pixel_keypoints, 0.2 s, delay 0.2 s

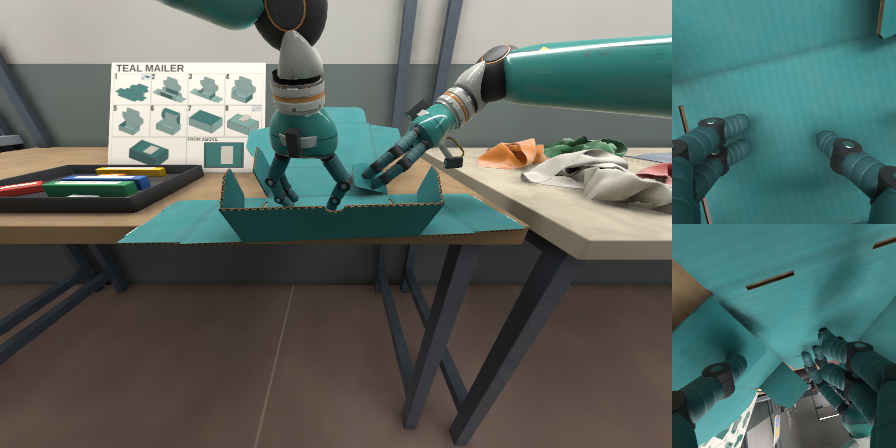R 67 -89 403, -76 59 25, -9 29 -95, 60, tips 0 -39 146, 12 38 146, -12 38 147. L -41 -38 374, 1 70 71, 98 14 -15, 52, tips 0 35 145, 12 -35 146, -12 -34 146. Base. Head 0 28. Camera 963, 0 -88 -47

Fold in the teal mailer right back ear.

R618343475554413485562417467t500501500i500500500m500500500 L468376523499483513451473518t500513502i500500500m500499502 B500500500
